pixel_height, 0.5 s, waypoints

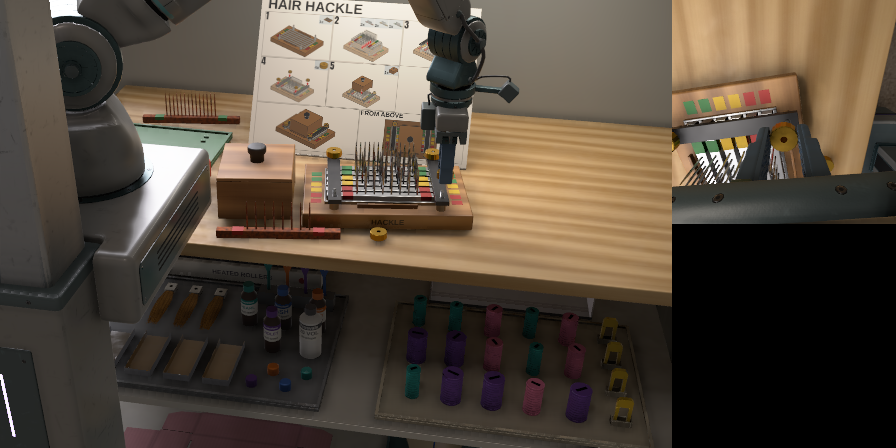R 188 618 1267, 0 100 0, -6 0 -100, 26. Base. Camera 716, 1 49 87, 100 -2 0

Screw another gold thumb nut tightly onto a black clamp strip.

R441184075500500500474 B500500500
